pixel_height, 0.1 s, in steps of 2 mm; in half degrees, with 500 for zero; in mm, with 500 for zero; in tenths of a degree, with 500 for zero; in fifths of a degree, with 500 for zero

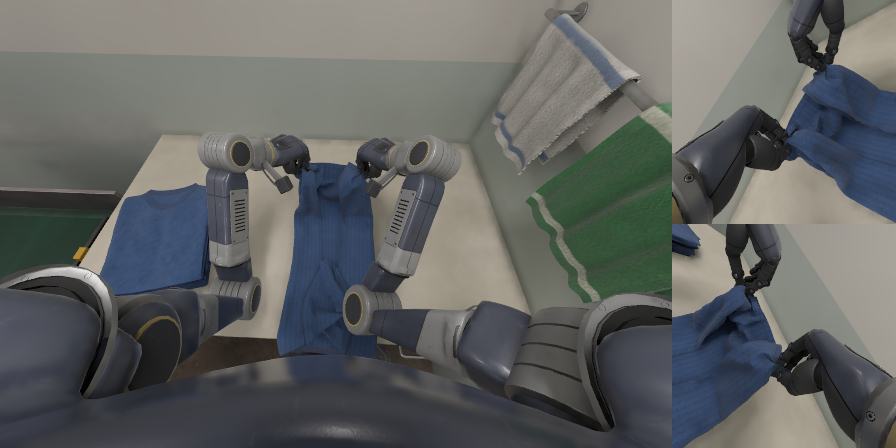R 85 456 419, -1 97 26, -59 -22 78, 0, tips 16 43 122, 22 58 126, 4 58 125, -13 52 122, -28 54 109. L -99 456 427, 3 97 25, -65 21 -73, 0, tips 15 -45 122, 20 -59 126, 4 -55 125, -13 -50 122, -28 -53 109. Base. Head 3 60. Camera 1448, 0 87 50, 100 0 0

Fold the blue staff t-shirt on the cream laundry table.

R367173504502500500500t502522489i498484494m501492496r500499500l500500500 L297170504503500500500t503478489i500519493m501507496r500500500l500500500 B500500500
